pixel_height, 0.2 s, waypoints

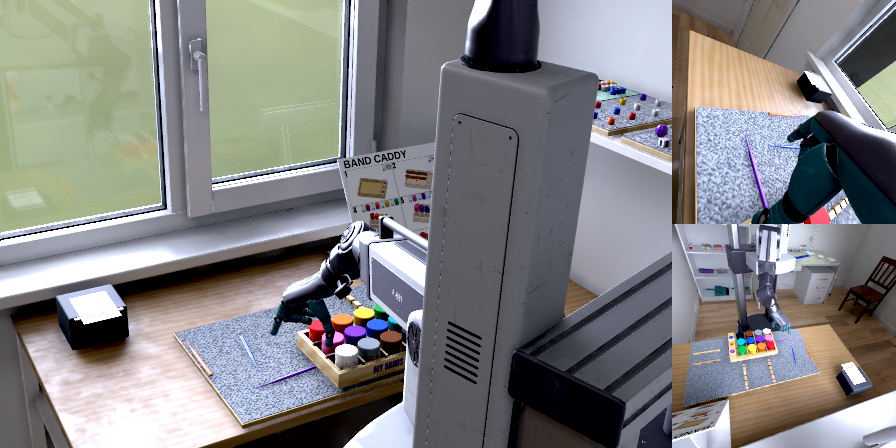R -44 891 1446, -1 100 0, -96 0 26, 61, tips 15 -7 122, 16 102 119, 6 36 87, -8 32 78, -18 32 70. Base. Camera 1000, 1 41 91, 100 -3 0

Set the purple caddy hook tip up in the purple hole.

R300334109500500500503t500497500i500501499m500500500r500500500l500500500 B500500500
